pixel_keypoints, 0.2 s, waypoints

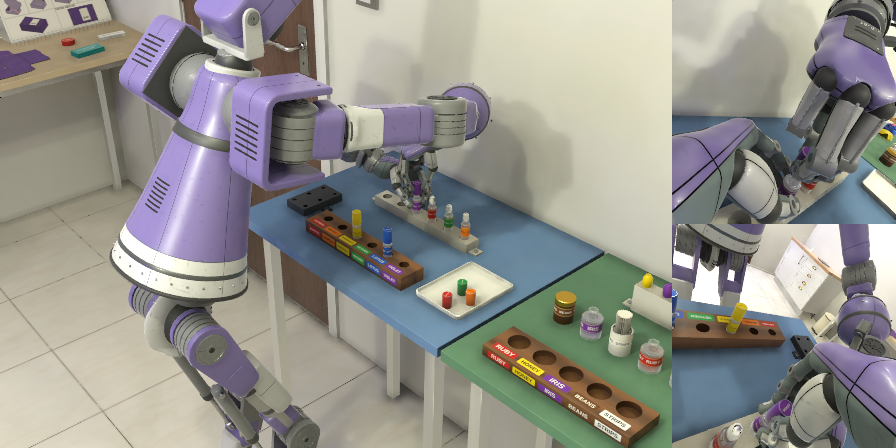R 190 -91 2010, 3 86 51, -99 -5 14, 12, tips 15 33 124, 24 60 125, 7 61 125, -10 43 56. L 190 -53 2038, 26 86 -44, -96 17 -23, 17, tips 15 -29 125, 24 -60 125, 7 -61 126, -10 -40 66. Base. Camera 1868, -3 -86 -51

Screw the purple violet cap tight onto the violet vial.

R581375502584444502576444501t502518493i498491497m500491496r500500500 L564402500575466501583464499t501486496i499505498m500506498r500500497 B500500500
